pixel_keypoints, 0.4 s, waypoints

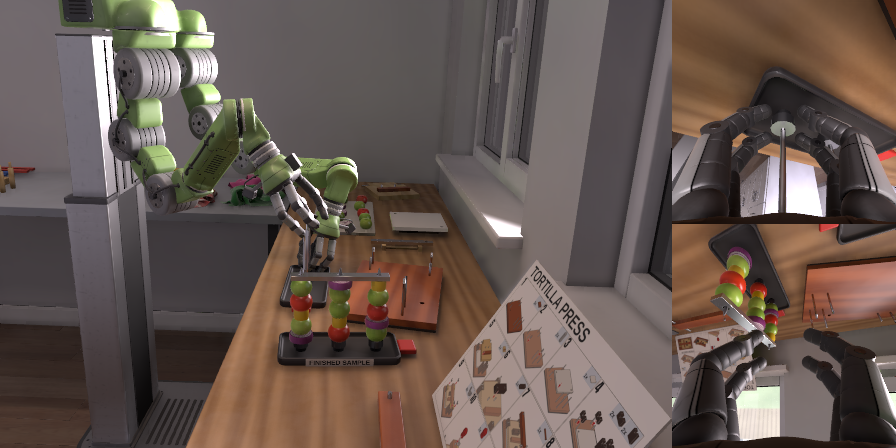R -49 -4 1170, 57 82 7, 28 -28 92, 44, tips 18 -30 147, 18 30 147, -18 30 146, -18 -30 147. L -66 110 1527, -32 94 13, 43 27 -86, 28, tips 18 22 147, 18 -22 146, -18 -22 147, -18 22 146. Base. Camera 585, 2 -96 -29

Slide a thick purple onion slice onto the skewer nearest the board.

R441423500469503497480489502t500500500i500500500m500500500r500500500 L479493515480561512466559492t500501500i500500500m500499500r500500500
